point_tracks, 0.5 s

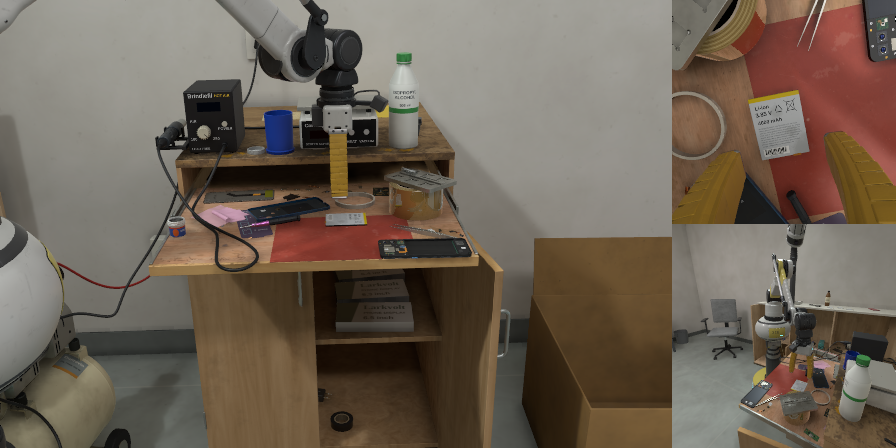R 6 -68 1247, 3 93 36, 1 36 -93, 73. Camera 1212, -3 -93 -37
0: (336.7, 126.1, 1.204)
1: (338.0, 180.3, 1.291)
2: (338.6, 195.5, 1.204)

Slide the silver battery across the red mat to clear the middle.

0: (341.9, 140.8, 1.214)
1: (343.1, 193.6, 1.301)
2: (344.2, 209.6, 1.214)
